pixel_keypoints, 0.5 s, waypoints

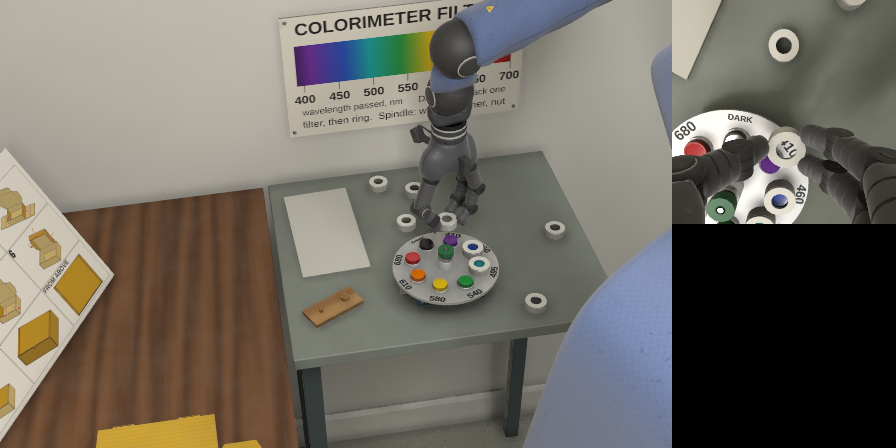R 196 -14 1782, 5 76 65, 80 -42 43, 26, tips 0 -25 176, 15 24 178, -15 24 178. Camera 1226, -5 -77 -64

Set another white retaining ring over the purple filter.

R614424487606512488619499486t500509497i500494498m500491497
